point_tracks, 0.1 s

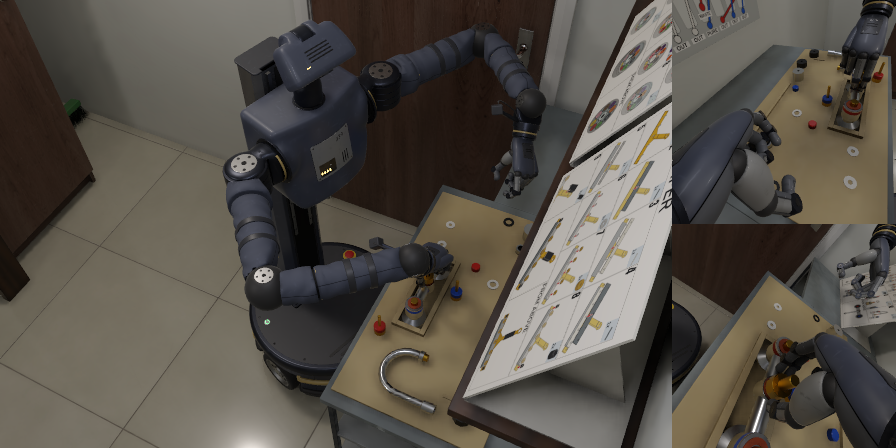R 217 122 1773, 7 63 78, 53 -68 51, 34, tips 15 22 125, 23 72 125, 7 71 126, -10 41 66, -22 39 59. L 410 -89 1864, -42 67 61, -26 -74 62, 25, tips 16 -19 106, 16 -75 108, 6 -43 74, -10 -40 66, -21 -39 59. Base. Camera 1556, -7 -63 -77
0: (427.3, 243.6, 1.680)
1: (420.6, 282.3, 1.759)
2: (431.2, 265.9, 1.787)
3: (0.015, 0.022, 0.125)
4: (0.023, 0.072, 0.125)
5: (0.007, 0.071, 0.126)
6: (-0.010, 0.041, 0.066)
7: (-0.022, 0.039, 0.059)
10: (525.8, 152.7, 1.791)
11: (494.7, 181.2, 1.878)
12: (501.8, 193.8, 1.850)
13: (0.016, -0.019, 0.106)
14: (0.016, -0.075, 0.108)
15: (0.006, -0.043, 0.074)
16: (-0.010, -0.040, 0.066)
17: (-0.021, -0.039, 0.059)
base: (0.000, 0.000, 0.000)

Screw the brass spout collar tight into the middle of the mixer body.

0: (427.5, 243.0, 1.681)
1: (425.9, 281.4, 1.760)
2: (426.1, 265.7, 1.788)
3: (0.015, 0.028, 0.125)
4: (0.023, 0.067, 0.125)
5: (0.007, 0.065, 0.126)
7: (-0.021, 0.039, 0.059)
10: (526.0, 152.7, 1.791)
11: (494.8, 181.0, 1.879)
12: (502.0, 193.8, 1.851)
